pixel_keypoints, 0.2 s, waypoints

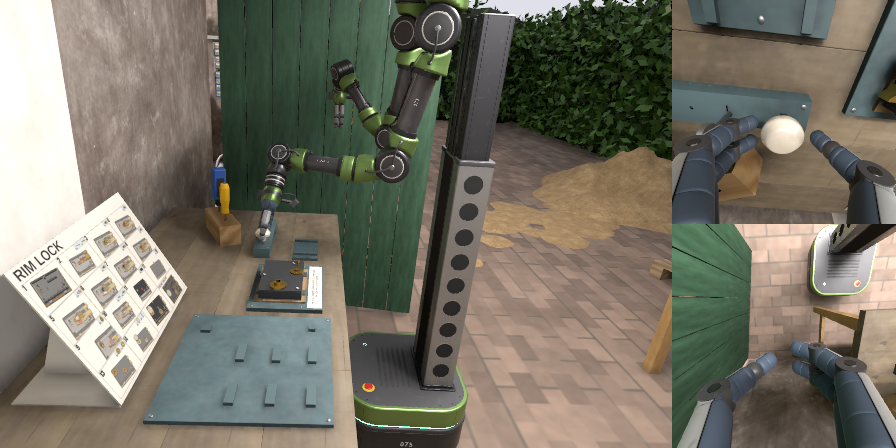R 8 -439 1952, -5 93 37, 7 37 -93, 16, tips 0 -17 146, 12 16 147, -12 16 146. L -226 23 1392, -26 90 35, 4 38 -93, 57, tips 0 37 145, 12 -36 146, -12 -36 147. Base. Camera 616, 6 -93 -37

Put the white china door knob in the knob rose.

R502307500501348497501350503t500500500i500500500m500499500 L435457500426516503428503497t500495500i500505500m500505500 B500500500
